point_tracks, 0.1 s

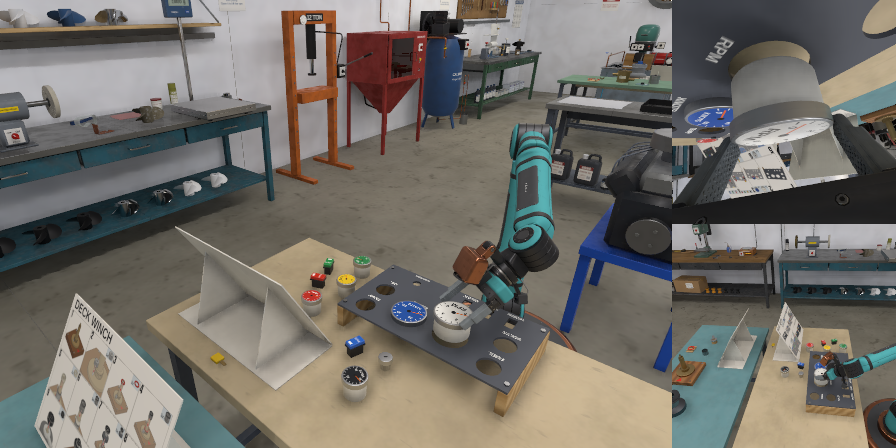R 276 199 989, -75 65 13, 22 43 -88, 91. Base. Camera 1603, -1 -90 -44
0: (495.6, 276.4, 0.973)
1: (443.7, 295.5, 1.038)
2: (465.8, 324.4, 0.940)
base: (0.000, 0.000, 0.000)

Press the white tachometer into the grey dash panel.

0: (495.2, 278.7, 0.976)
1: (444.5, 298.9, 1.036)
2: (464.5, 325.4, 0.948)
